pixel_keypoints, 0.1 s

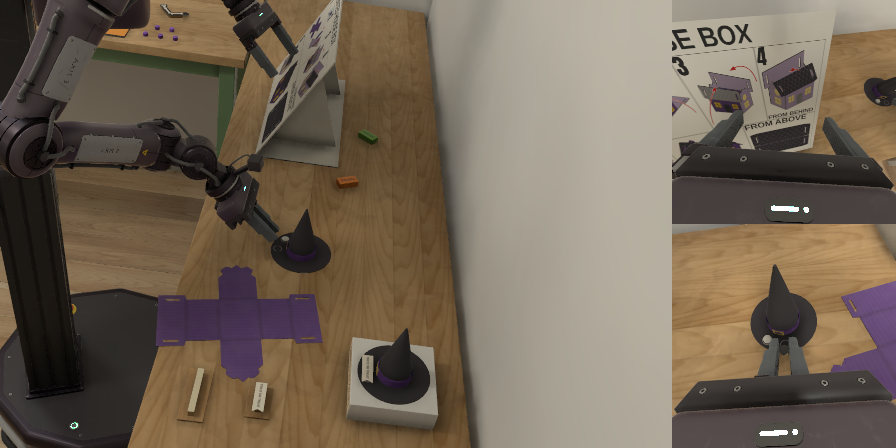R -127 16 1422, 59 65 47, -7 63 -77, 13. L -119 -363 1624, 57 76 32, -33 57 -76, 110. Base. Camera 965, 13 -77 -63

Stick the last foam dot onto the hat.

R395451501437506500434519503 L413187500 B500500500
